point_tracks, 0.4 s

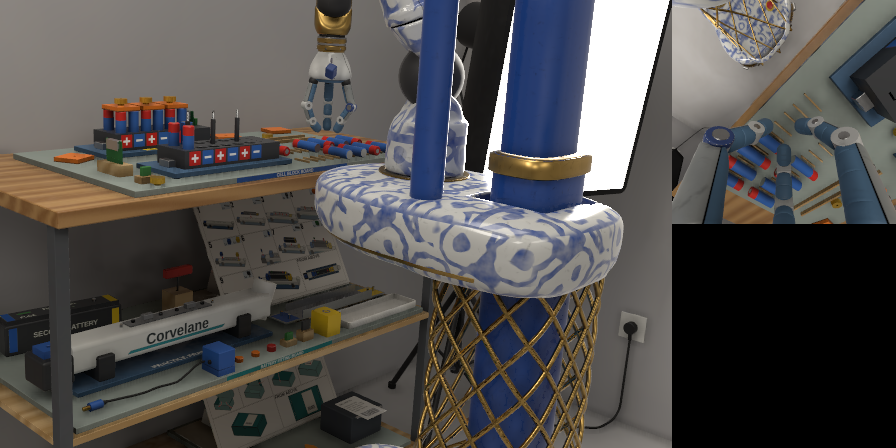R -18 -205 1783, -6 97 23, -88 -16 46, 30, tips 0 -23 147, 20 11 147, -20 11 147. Base. Camera 1186, 5 -97 -24
0: (329.5, 65.0, 1.755)
1: (336.8, 125.2, 1.771)
2: (315.9, 122.6, 1.794)
3: (0.000, -0.023, 0.147)
4: (0.020, 0.011, 0.147)
5: (-0.020, 0.011, 0.147)
base: (0.000, 0.000, 0.000)

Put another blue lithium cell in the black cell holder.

0: (348.4, 72.2, 1.779)
1: (354.2, 131.7, 1.791)
2: (336.6, 128.6, 1.824)
3: (0.000, -0.022, 0.147)
4: (0.019, 0.011, 0.147)
